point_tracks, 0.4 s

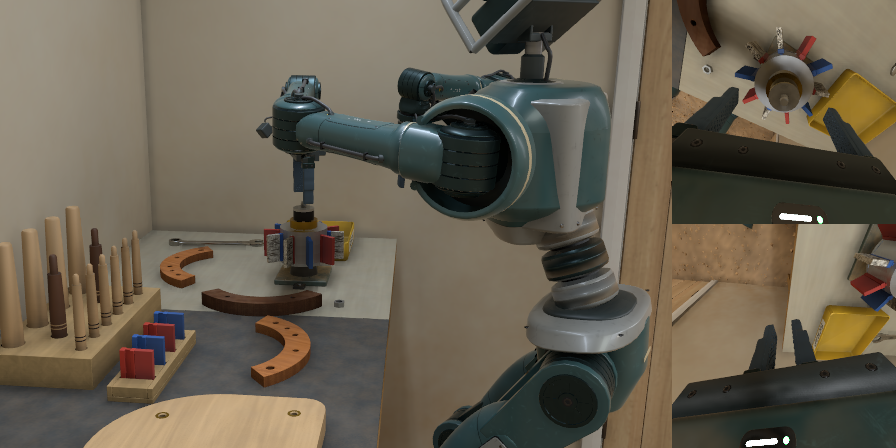R 154 -92 1666, -4 91 41, -98 5 -21, 21. L -68 -67 1628, -1 97 25, -21 -24 95, 110. Base. Camera 1271, 1 -97 -25
0: (411.9, 125.9, 1.617)
1: (416.5, 179.6, 1.670)
2: (398.2, 180.4, 1.662)
10: (302.2, 133.4, 1.599)
11: (297.1, 184.8, 1.690)
12: (307.7, 197.5, 1.567)
base: (0.000, 0.000, 0.000)

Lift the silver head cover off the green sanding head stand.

0: (411.9, 125.8, 1.617)
1: (416.5, 179.6, 1.671)
2: (398.1, 180.3, 1.662)
10: (302.9, 153.5, 1.610)
11: (297.3, 203.2, 1.702)
12: (307.9, 217.6, 1.579)
